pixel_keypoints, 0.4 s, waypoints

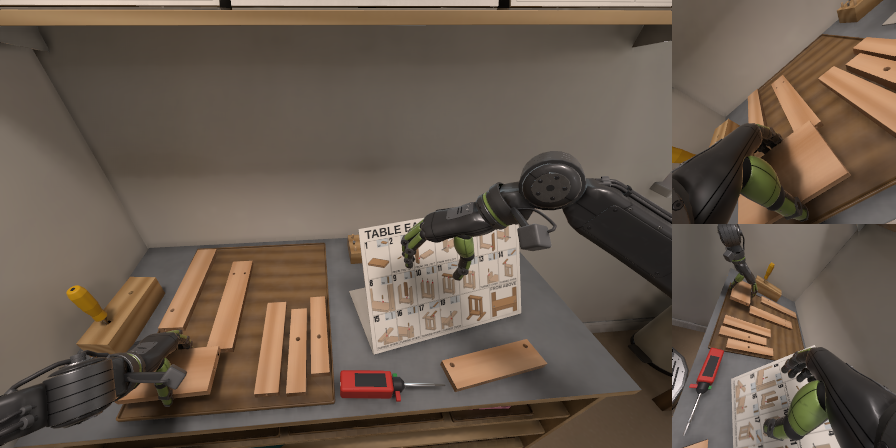R 179 78 498, 0 79 62, -92 -25 32, 69, tips 15 5 124, 21 89 125, 4 89 125, -13 90 122, -27 91 108. L -324 301 556, 0 78 63, 8 63 -77, 86, tips 15 6 125, 21 -95 125, 4 -95 125, -13 -95 122, -28 -103 103. Base. Head -13 38. Camera 636, 0 -79 -61

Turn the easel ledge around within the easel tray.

R612483501623574499571551502t500499500i500500500m500500500r500501500l500499500 L315681510330760520346692498t500469502i500524500m500508500r500506501 B500500500
